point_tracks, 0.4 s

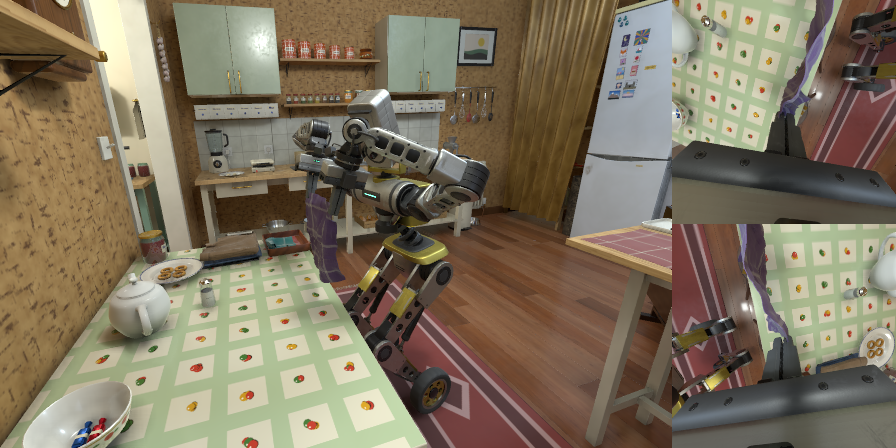R -83 -93 1026, -13 99 3, -91 -11 -40, 2. L -6 -36 838, -26 89 36, 91 10 40, 2. Base. Camera 1268, -4 -95 -31
0: (314.0, 156.7, 1.023)
1: (312.3, 194.4, 1.030)
2: (305.9, 193.4, 1.022)
10: (345.4, 165.3, 0.794)
11: (336.6, 209.8, 0.842)
12: (329.0, 208.8, 0.833)
base: (0.000, 0.000, 0.000)

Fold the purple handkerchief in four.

0: (318.8, 158.1, 1.030)
1: (317.3, 195.6, 1.038)
2: (310.6, 194.6, 1.029)
10: (351.0, 167.1, 0.801)
11: (341.7, 211.1, 0.849)
12: (334.7, 210.2, 0.841)
